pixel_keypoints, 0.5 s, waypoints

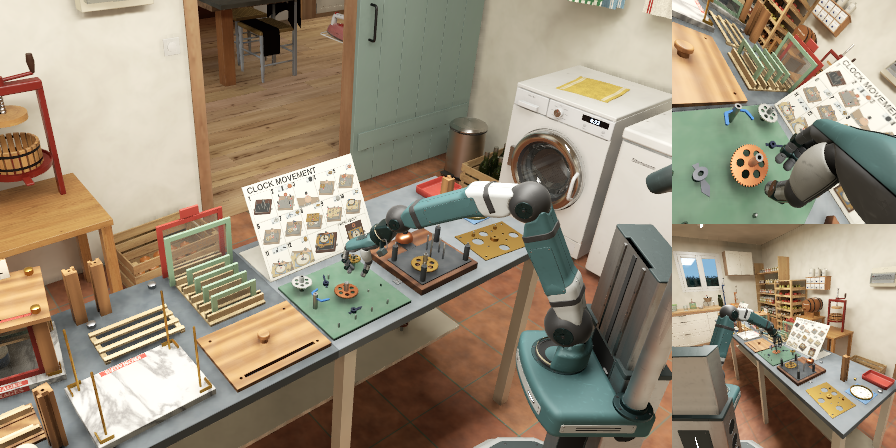R 60 136 1847, -2 84 54, -87 -28 40, 27, tips 15 26 125, 21 67 126, 4 68 125. Base. Camera 1186, 3 -85 -53

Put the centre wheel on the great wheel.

R511523493519578492502570494t500501500i500500500m500500500 B500500500
